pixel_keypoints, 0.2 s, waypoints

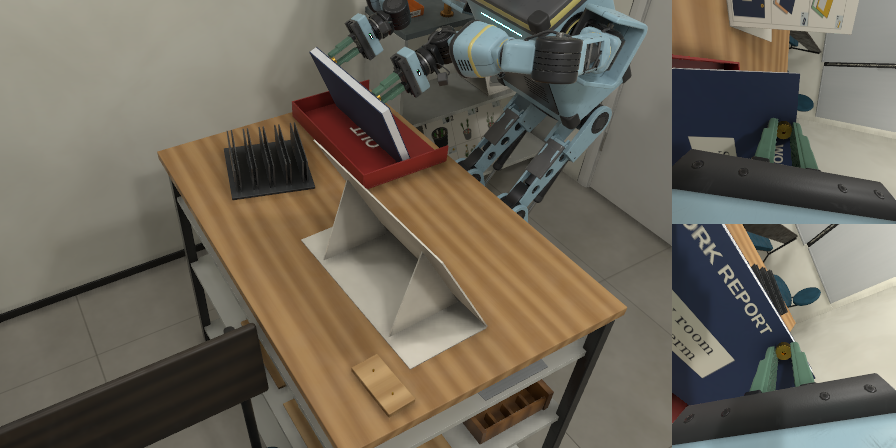R -1 -441 1721, -79 61 -7, -48 -69 -54, 20. L 107 -313 1580, -78 62 -7, -44 -64 -63, 19. Base. Camera 1020, 0 -75 -66

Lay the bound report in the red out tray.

R525213491493262494489254500 L570265490532311500537320493 B500500500
